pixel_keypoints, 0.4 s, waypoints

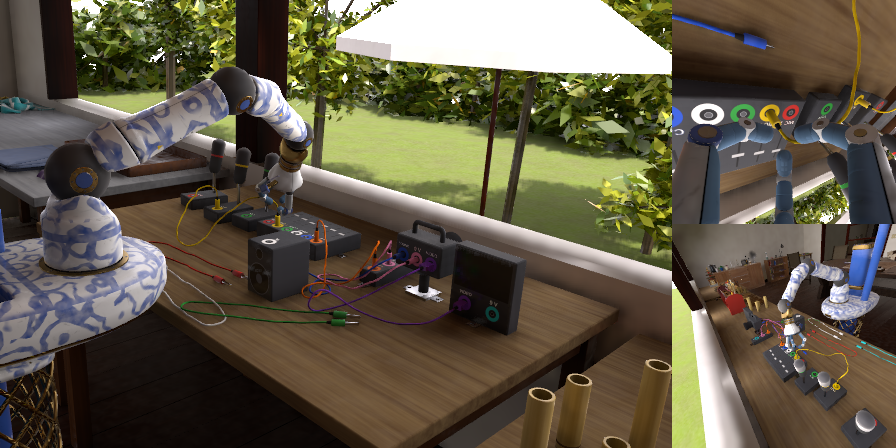R -161 -50 1797, -27 68 68, -39 -72 57, 26, tips 0 -21 132, 18 11 132, -18 11 132. Base. Camera 1376, 5 -95 -31

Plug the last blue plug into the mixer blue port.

R445426476434486473434465480t500500500i500500500m500500500
